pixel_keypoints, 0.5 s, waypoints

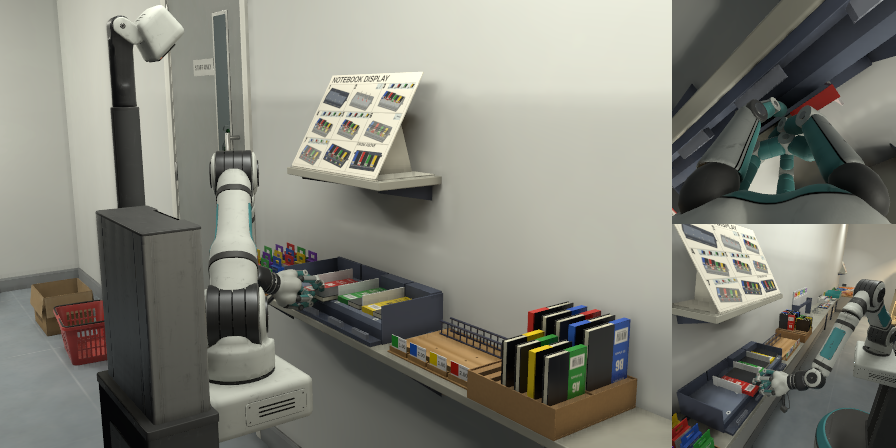R -60 204 2015, 72 27 63, 34 -94 1, 24, tips 0 -8 145, -15 5 115, 11 23 144, -11 24 144, 20 8 90. Base. Camera 637, -2 -98 -19

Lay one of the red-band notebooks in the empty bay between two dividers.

R446591500475621500482588500t500476504i497500497m505503502r494503502l500499504 B500500500
